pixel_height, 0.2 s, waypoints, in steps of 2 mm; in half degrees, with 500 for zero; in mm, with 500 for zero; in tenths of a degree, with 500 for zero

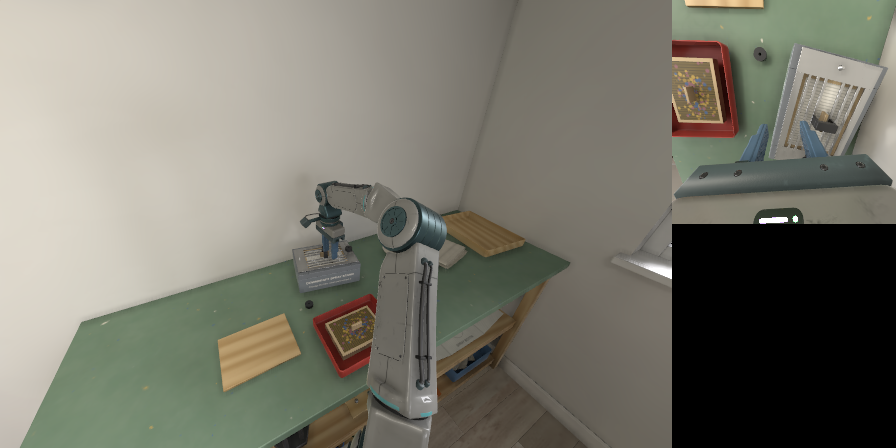R -21 505 680, 0 100 1, -56 -1 83, 45. Base. Camera 1532, 0 50 87, 100 0 0

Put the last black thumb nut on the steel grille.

R319259513499451500500 B500500500
